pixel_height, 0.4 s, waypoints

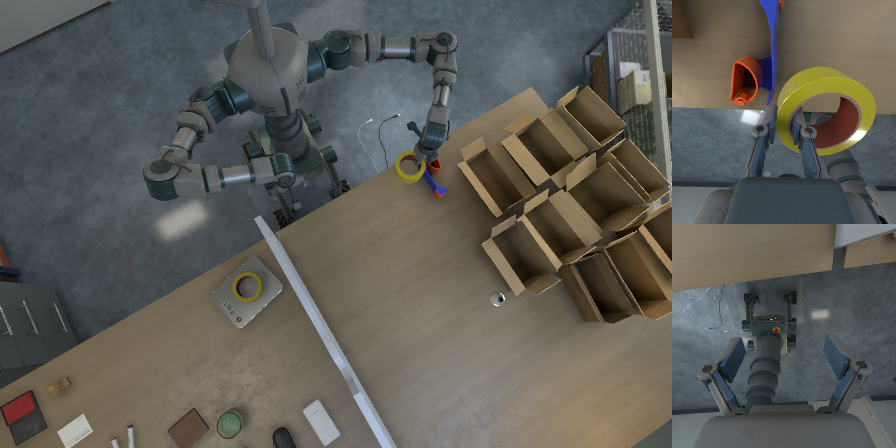R -163 1350 424, -1 100 -1, -90 -1 -44, 96. L 302 1422 562, 0 100 1, -86 1 -50, 18. Base. Camera 1536, 0 98 22, 100 0 0

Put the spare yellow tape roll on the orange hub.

R288190186500500500500 L449148103500500501482 B500500500
